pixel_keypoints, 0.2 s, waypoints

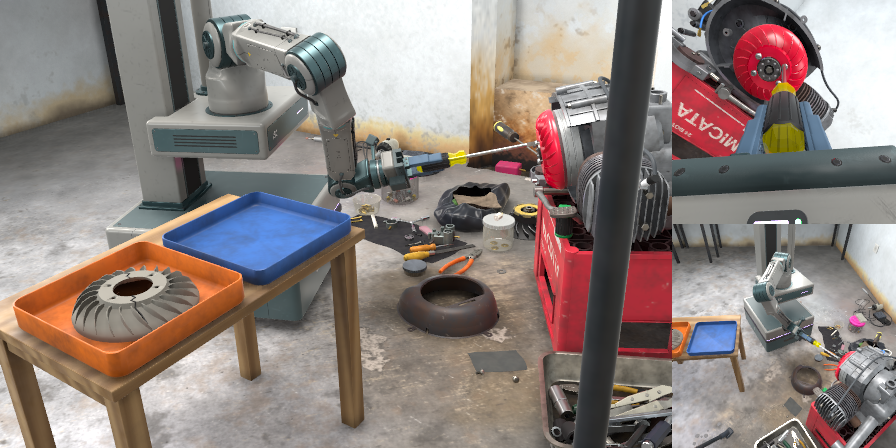R 231 -140 1620, 97 -17 -20, -25 -40 -88, 31. Base. Camera 952, -6 -91 -42

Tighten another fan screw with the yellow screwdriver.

R549420499601414496600400502
